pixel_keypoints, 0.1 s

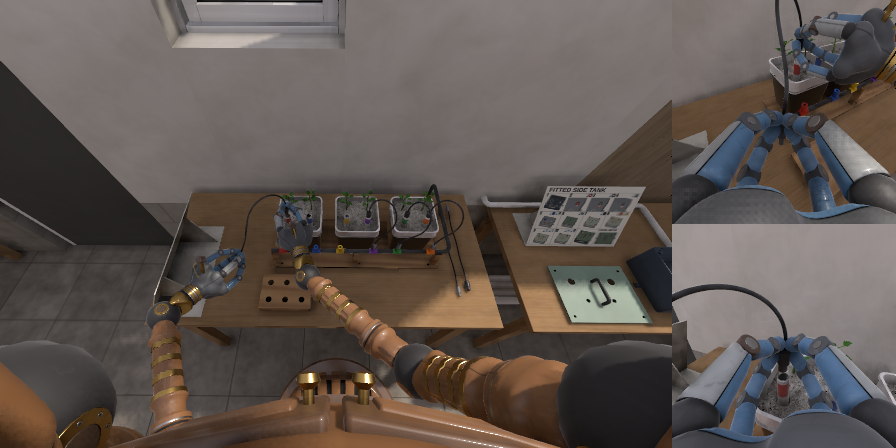R -184 -59 1025, -34 -81 48, 66 16 73, 13, tips 0 -11 179, 12 3 179, 2 22 177, -21 -3 176. L -338 114 972, 47 -49 73, 73 -24 -63, 4, tips 0 9 179, 13 -1 181, 6 -15 176, -13 2 175. Base. Head 0 57. Camera 1116, 0 -54 -84

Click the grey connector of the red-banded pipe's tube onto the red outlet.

R458517508447476512452477502t500516490i476497484m498481489r517503491 L375580500403547503402548497t500479486i466502477m494523485r521498486 B500500500
